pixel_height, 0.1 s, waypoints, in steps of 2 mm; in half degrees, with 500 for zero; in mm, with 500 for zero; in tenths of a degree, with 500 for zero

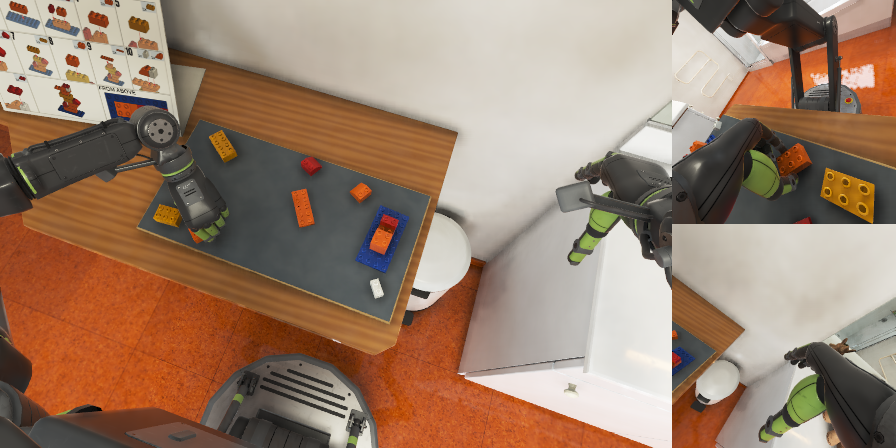R 310 499 207, 0 100 0, 32 0 95, 96, tips 15 -12 123, 21 106 124, 4 106 125, -13 107 122, -28 104 102. L -258 785 300, 0 100 1, -49 -1 87, 18, tips 15 -23 124, 15 -69 126, 6 -43 74, -10 -40 66, -21 -39 60. Base. Camera 1563, 0 93 36, 100 0 0

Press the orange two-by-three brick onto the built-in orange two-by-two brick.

R582213532500500500500 L205225390500501500484t500490498i501512497m500500498r500500498l500500498 B501499500
